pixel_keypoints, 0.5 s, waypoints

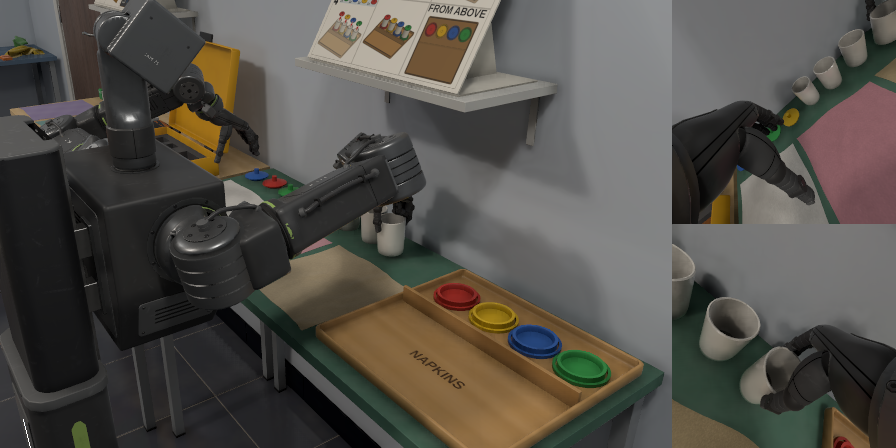R 119 -1 1392, 0 91 41, 81 -24 53, 58, tips 13 6 105, 20 80 107, 5 73 105, -8 34 48, -18 34 43. L -229 -159 1491, 0 91 41, -81 24 -53, 81, tips 13 10 103, 18 -89 104, 3 -90 105, -11 -90 102, -24 -88 86. Base. Camera 645, 0 -91 -41

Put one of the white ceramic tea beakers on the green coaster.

R563401477550487480572476475t501516499i500499500m500492499r499501499l500501499 L397320500381402500420390500 B500500500
